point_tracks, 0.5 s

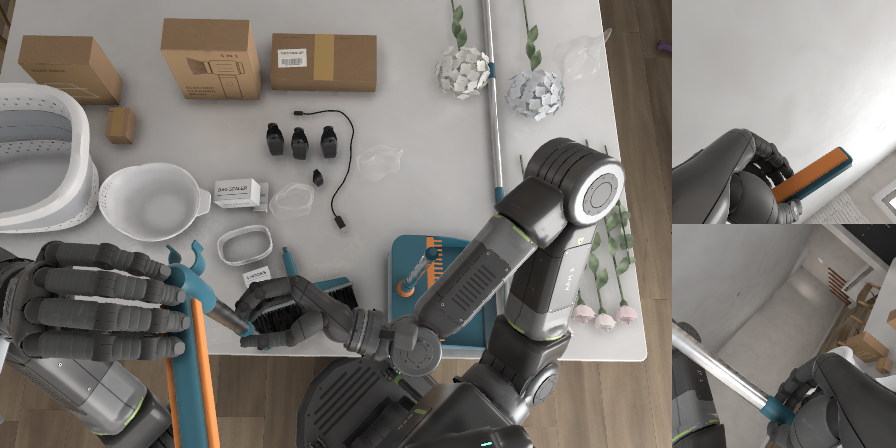R -115 130 708, -92 35 -18, -38 -91 17, 15, tips 15 30 124, 21 60 125, 5 60 124, -13 58 121, -27 58 109. L -115 78 387, 100 9 1, -2 17 99, 21, tips 15 -27 125, 21 -64 125, 5 -63 125, -12 -64 121, -27 -61 109. Camera 2171, 1 -28 -96
0: (331.3, 290.3, 0.730)
1: (249.5, 338.4, 0.705)
2: (239.8, 312.6, 0.711)
3: (0.015, 0.030, 0.124)
4: (0.021, 0.060, 0.125)
5: (0.005, 0.060, 0.124)
6: (-0.013, 0.058, 0.121)
7: (-0.027, 0.058, 0.109)
10: (-2.8, 319.0, 0.386)
11: (177.3, 334.1, 0.407)
12: (161.5, 335.9, 0.367)
13: (0.015, -0.027, 0.125)
14: (0.021, -0.064, 0.125)
15: (0.005, -0.063, 0.125)
16: (-0.012, -0.064, 0.121)
17: (-0.027, -0.061, 0.109)

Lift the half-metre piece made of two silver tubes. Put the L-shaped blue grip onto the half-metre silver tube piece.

0: (331.2, 290.3, 0.729)
1: (250.3, 341.0, 0.704)
2: (238.7, 310.0, 0.711)
3: (0.015, 0.026, 0.125)
4: (0.021, 0.065, 0.125)
5: (0.005, 0.064, 0.124)
6: (-0.013, 0.061, 0.121)
7: (-0.027, 0.061, 0.109)
10: (-3.4, 318.9, 0.386)
11: (173.8, 334.3, 0.400)
12: (163.8, 335.5, 0.374)
13: (0.013, -0.046, 0.119)
14: (0.021, -0.052, 0.121)
15: (0.005, -0.058, 0.123)
16: (-0.012, -0.063, 0.121)
17: (-0.027, -0.060, 0.109)
